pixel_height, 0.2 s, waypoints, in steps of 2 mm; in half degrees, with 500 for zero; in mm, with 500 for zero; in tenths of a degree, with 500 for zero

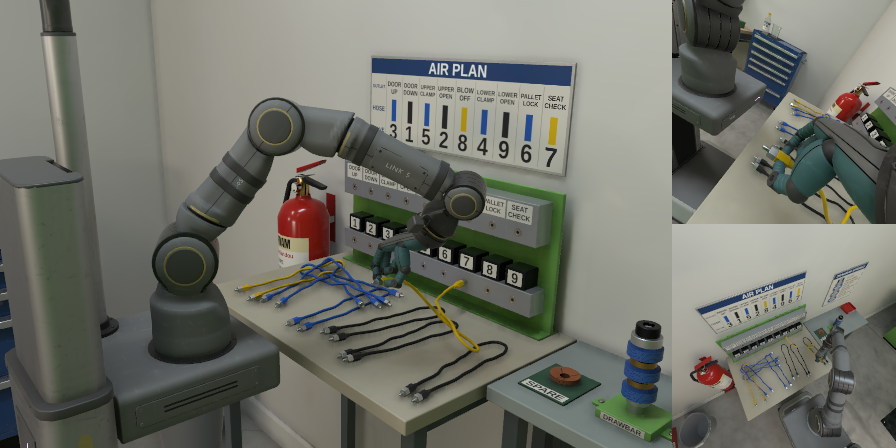R 81 416 1040, -28 94 -19, -56 0 83, 1, tips 16 28 90, 15 47 92, 5 37 52. Base. Camera 1426, 0 28 96, 100 0 0

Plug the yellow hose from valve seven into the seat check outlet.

R400260525500514501499t503523484i506478482m500501500 B500500500
